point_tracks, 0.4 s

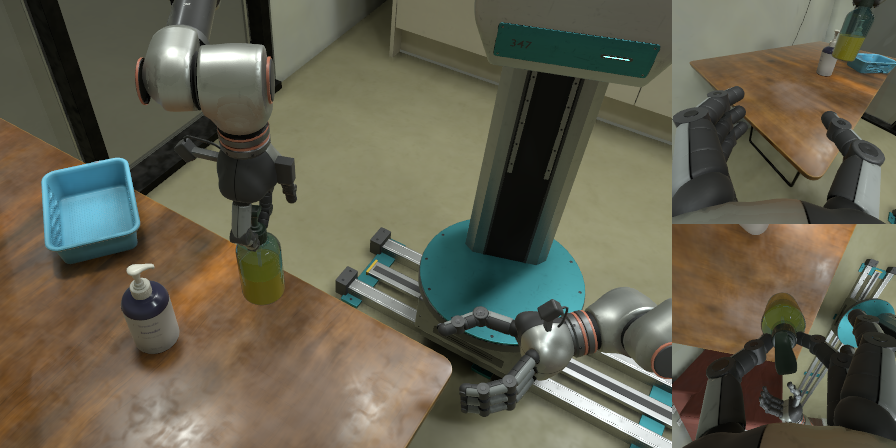R -105 8 867, 1 70 72, 26 -69 67, 21, tips 0 -20 144, 23 77 145, 0 19 146, -23 77 145. L 168 185 874, -97 24 2, -16 -71 69, 90, tips 0 55 145, 23 -52 147, 0 -53 146, -23 -53 146. Base. Camera 871, 0 -69 -72
0: (246.9, 160.2, 0.781)
1: (251.0, 240.1, 0.853)
2: (261.4, 218.5, 0.881)
3: (0.000, -0.020, 0.144)
4: (0.023, 0.077, 0.145)
5: (0.000, 0.019, 0.146)
6: (-0.023, 0.077, 0.145)
10: (546.9, 339.9, 0.872)
11: (448.3, 327.3, 0.912)
12: (472.3, 397.3, 0.837)
13: (0.000, 0.055, 0.145)
14: (0.023, -0.052, 0.147)
15: (0.000, -0.053, 0.146)
16: (-0.023, -0.053, 0.146)
base: (0.000, 0.000, 0.000)

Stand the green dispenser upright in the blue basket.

0: (190.8, 125.8, 0.823)
1: (200.4, 200.6, 0.901)
2: (209.9, 188.5, 0.918)
3: (0.000, 0.004, 0.133)
4: (0.023, 0.078, 0.145)
5: (0.000, -0.019, 0.125)
6: (-0.023, 0.078, 0.145)
10: (546.8, 339.7, 0.872)
11: (448.2, 327.1, 0.912)
12: (472.3, 397.1, 0.837)
14: (0.023, -0.053, 0.147)
15: (0.000, -0.054, 0.147)
16: (-0.023, -0.053, 0.147)
